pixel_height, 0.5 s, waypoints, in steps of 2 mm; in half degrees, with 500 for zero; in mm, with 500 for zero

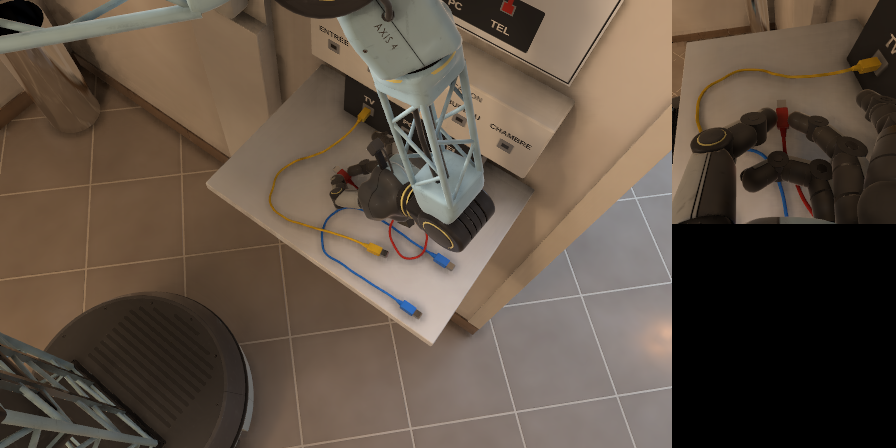R 41 851 496, -52 62 58, 77 4 64, 11, tips 0 -20 177, 30 88 176, 0 14 175, -30 -25 120. Camera 1780, 2 91 42, 100 -2 0

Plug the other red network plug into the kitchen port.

R347172469500510500489t500504499i500504498m500494498r500500501
